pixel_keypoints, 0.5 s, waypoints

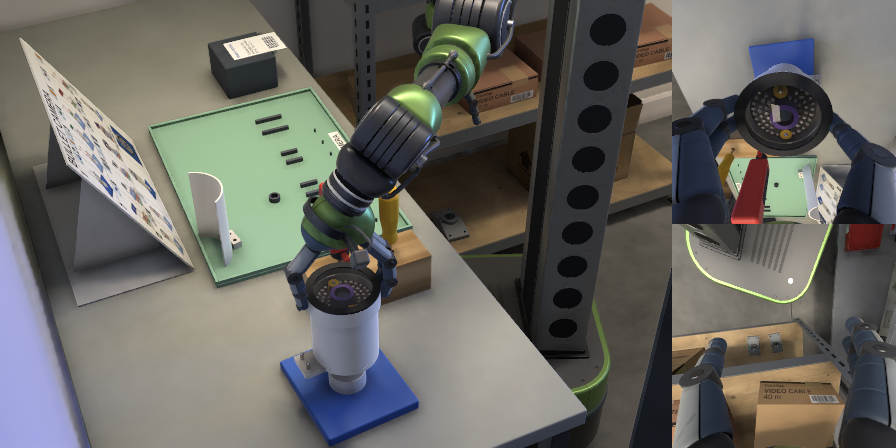R 264 -235 2239, -2 86 51, -92 19 -35, 126, tips 0 -75 146, 12 74 147, -12 74 147. L 9 87 1239, 5 77 63, -96 21 -17, 88, tips 0 53 145, 12 -52 146, -12 -52 146. Base. Camera 1902, -4 -77 -63

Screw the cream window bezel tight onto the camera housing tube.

R615277500i500500500m500500500 L502497504471612507541595501t500465496i500530497m500531497 B500500500
